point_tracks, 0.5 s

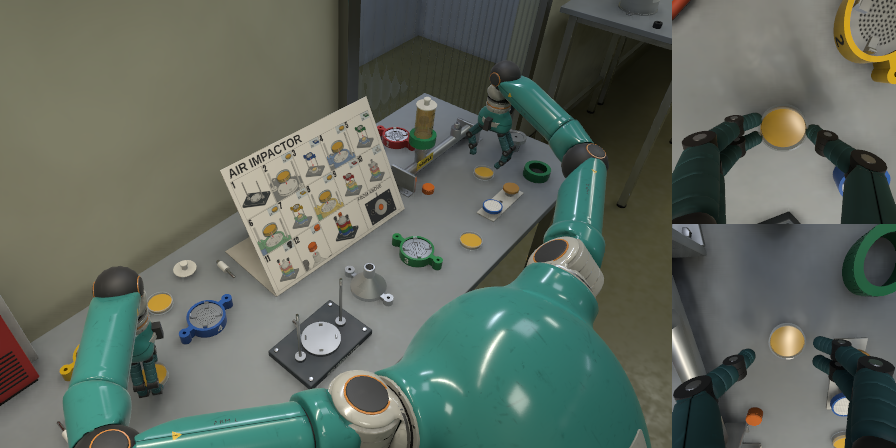R 405 -183 1521, -1 74 68, 74 46 -49, 63, tips 0 -41 145, 12 40 146, -12 40 146. L -339 273 1044, 0 73 68, -22 -66 72, 47, tips 0 33 145, 12 -32 146, -12 -32 146. Base. Camera 957, 0 -73 -68
0: (494.6, 116.1, 1.440)
1: (472.4, 148.6, 1.541)
2: (499.5, 161.0, 1.500)
3: (0.000, -0.041, 0.145)
4: (0.012, 0.040, 0.146)
5: (-0.012, 0.040, 0.146)
10: (135.2, 332.1, 0.962)
11: (151.2, 356.2, 1.068)
12: (150.8, 387.4, 1.020)
13: (0.000, 0.033, 0.145)
14: (0.012, -0.032, 0.146)
15: (-0.012, -0.032, 0.146)
base: (0.000, 0.000, 0.000)

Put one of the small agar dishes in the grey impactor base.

0: (494.7, 116.1, 1.440)
1: (472.4, 148.5, 1.541)
2: (499.6, 161.0, 1.500)
10: (198.5, 279.2, 0.931)
11: (209.2, 312.6, 1.031)
12: (211.0, 335.8, 0.994)
13: (0.000, 0.024, 0.144)
14: (0.012, -0.025, 0.145)
15: (-0.012, -0.024, 0.145)
